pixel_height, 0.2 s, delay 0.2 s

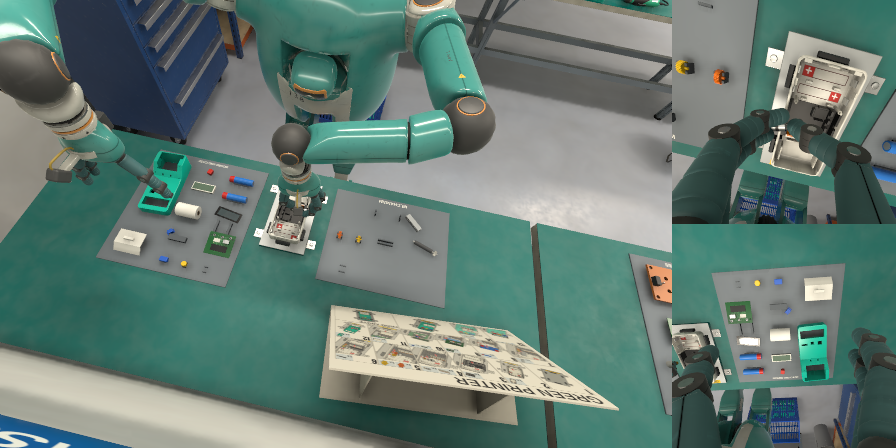R -349 527 342, 0 100 0, -98 0 22, 126, tips 0 -75 146, 12 74 147, -12 74 147. L -26 685 391, 8 100 1, -100 8 2, 5, tips 0 12 145, 12 -3 145, -12 -17 147. Base. Camera 761, 7 89 46, 100 -8 0

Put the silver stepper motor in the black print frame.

R126182234t500500500i500500500m500500500 L281208065500536499495t500496499i500500500m500506498 B500500500
